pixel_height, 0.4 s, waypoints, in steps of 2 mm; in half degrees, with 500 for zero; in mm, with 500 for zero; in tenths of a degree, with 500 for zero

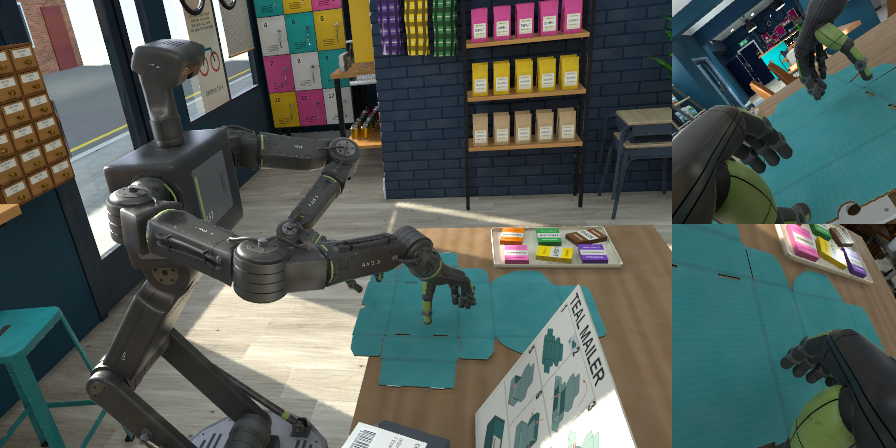R 153 657 991, -2 100 0, 77 2 63, 81, tips 15 -1 124, 21 95 126, 4 95 125, -12 95 122, -28 95 107. L -2 653 1135, 49 85 -21, -83 53 18, 45, tips 15 -18 124, 21 -77 125, 4 -78 125, -12 -78 122, -28 -80 109. Base. Camera 1523, -5 40 92, 99 12 0

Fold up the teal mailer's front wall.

R442311423501484497502t500499500i500501500m500501500r500501500l500502499 L364297416500500499501t500502500m500500500r500500500l500500500 B500500500
